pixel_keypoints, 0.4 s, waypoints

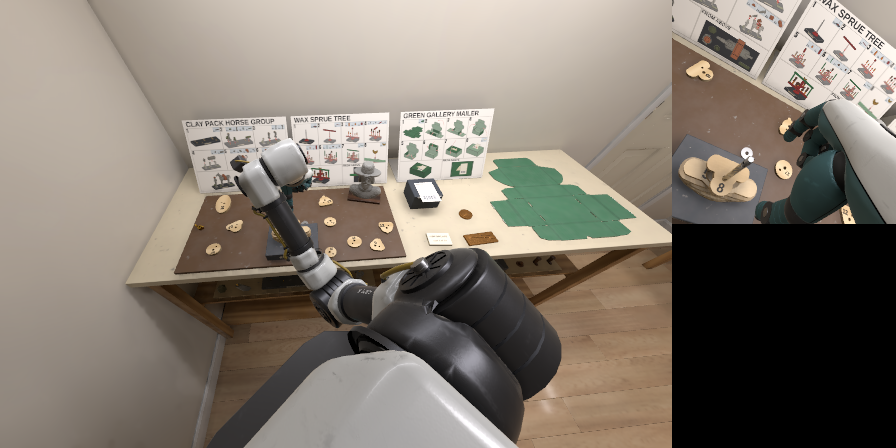R -125 -75 645, -8 64 76, 1 -77 64, 46, tips 15 5 125, 15 89 125, 6 43 74, -10 41 66, -21 40 59. Base. Head -45 50. Camera 694, 0 -64 -77

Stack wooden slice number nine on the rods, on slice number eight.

R448405495453473491457445500t500500500i499501500m500500500r500500500l500500500 B500500500 E500500
